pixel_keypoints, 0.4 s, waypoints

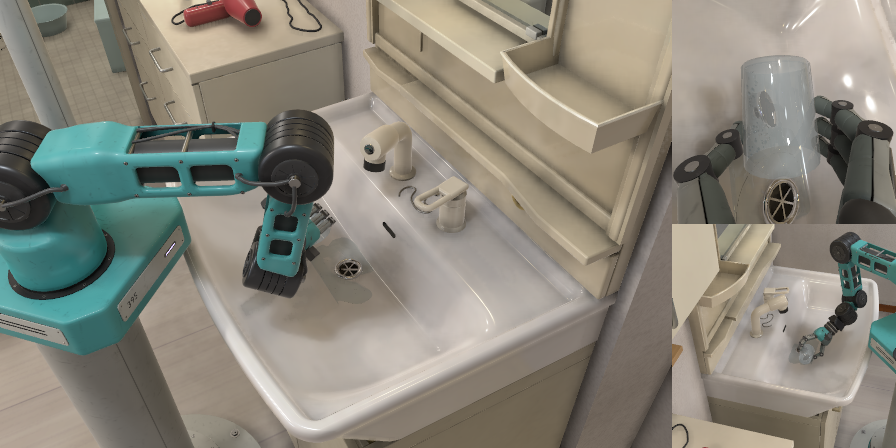R -48 6 1293, 28 -18 94, 67 -66 -33, 52, tips 0 -36 122, 19 28 123, 0 30 123, -19 29 123. Camera 1590, -6 -74 -67

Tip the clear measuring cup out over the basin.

R457523501465513500487496503t500514498i500492499m500491499r500492499
